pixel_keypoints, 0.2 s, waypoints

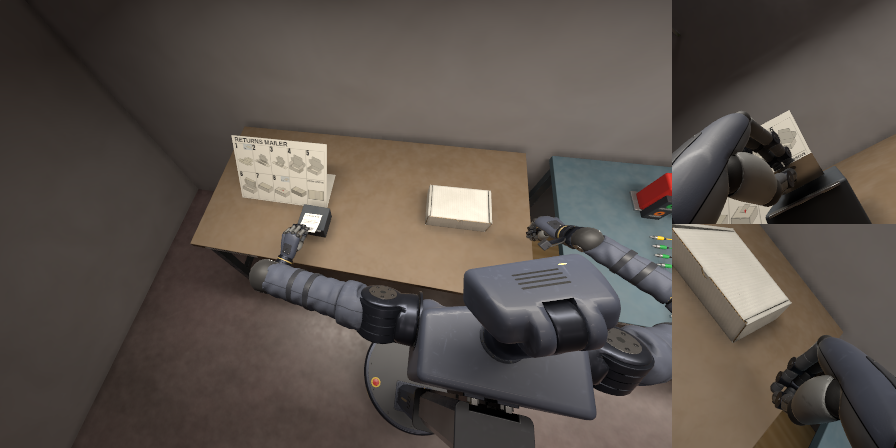R 702 46 1074, 10 45 89, -18 -87 46, 0, tips 15 43 123, 22 53 126, 4 50 125, -13 51 121, -28 53 109. L -119 25 1202, 46 -51 73, -2 81 59, 0, tips 15 -41 123, 21 -52 124, 5 -51 125, -12 -52 121, -27 -49 109. Base. Camera 2022, -10 -45 -89

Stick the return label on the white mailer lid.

R711495500t500502499i499498499m500500500r500500500l500500500 L444540427463516433463510432t501488495i499507497m500506497r500500500l500500500 B500500500
